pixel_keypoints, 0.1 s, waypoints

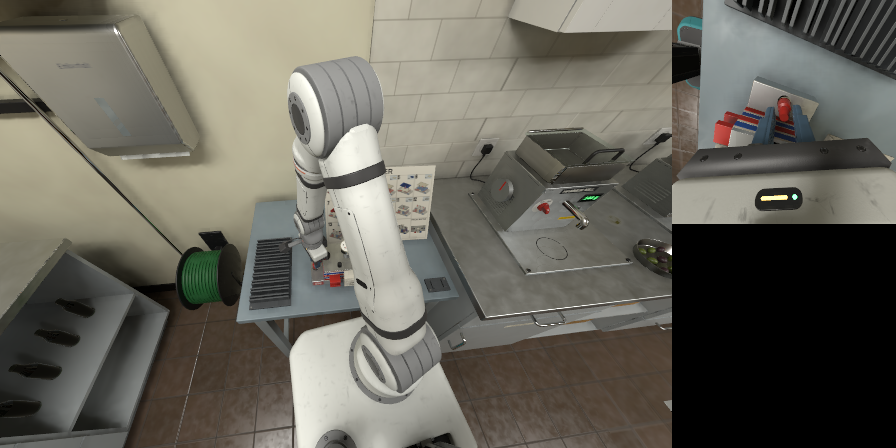R -73 132 788, 0 64 77, -52 -65 55, 23. Base. Camera 1620, 0 -64 -77

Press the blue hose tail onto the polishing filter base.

R473493467480535468473519476 B501500500
